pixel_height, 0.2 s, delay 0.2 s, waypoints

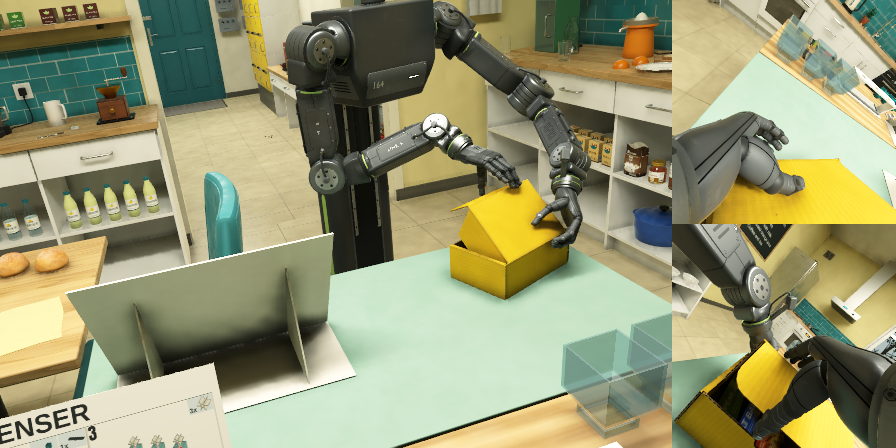R 329 462 1216, 27 92 -29, 63 -40 -67, 81, tips 12 -11 103, 18 89 104, 4 90 105, -11 90 102, -24 88 86. L 399 526 1093, -85 37 -38, -53 -50 68, 45, tips 12 -10 105, 17 -68 105, 4 -68 105, -11 -68 102, -23 -70 92. Base. Camera 636, -4 39 92, 99 11 0

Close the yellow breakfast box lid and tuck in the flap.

R503190167487500487500t500500501i500499500m500500500r500500500l500500500 L545230110500500500501t498502500i500501500m500500500r500500500l500499500 B500500500
